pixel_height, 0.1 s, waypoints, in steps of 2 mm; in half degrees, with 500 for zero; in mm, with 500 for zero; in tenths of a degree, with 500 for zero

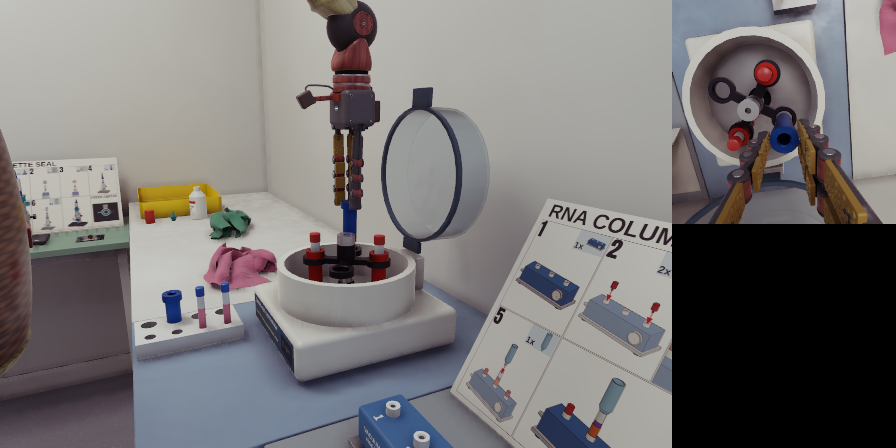R 25 146 791, -1 100 1, -32 -1 95, 32. Base. Camera 1204, 0 24 97, 100 1 0

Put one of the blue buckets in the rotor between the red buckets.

R350197527500500500497 B500499500
